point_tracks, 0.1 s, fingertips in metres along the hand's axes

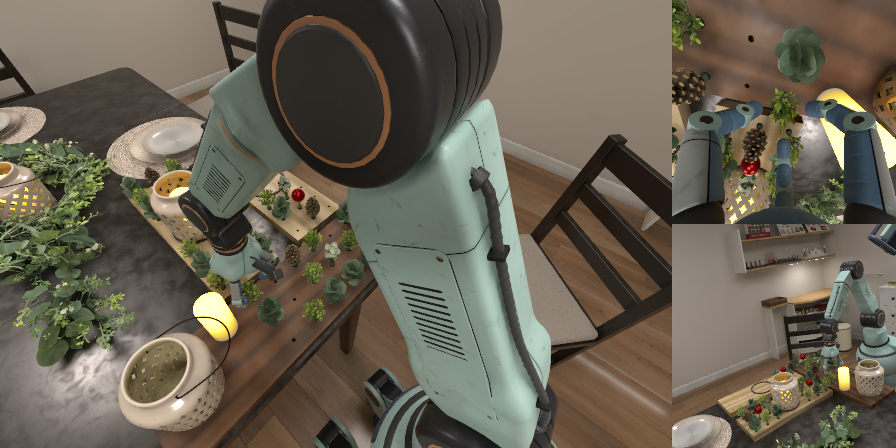R -189 124 644, -5 62 79, -85 39 -36, 56, tips 0 -36 146, 31 18 146, -31 18 146. Base. Head -42 50. Camera 676, 0 -65 -76
0: (233.4, 250.7, 0.550)
1: (262.2, 273.5, 0.658)
2: (228.1, 290.1, 0.630)
3 thumb: (0.000, -0.036, 0.146)
4 index: (0.031, 0.018, 0.146)
5 middle: (-0.031, 0.018, 0.146)
base: (0.000, 0.000, 0.000)
head: (-0.734, 0.870)

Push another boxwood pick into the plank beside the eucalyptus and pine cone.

0: (236.1, 257.3, 0.564)
1: (263.9, 278.5, 0.672)
2: (230.3, 295.1, 0.645)
5 middle: (-0.032, 0.018, 0.146)
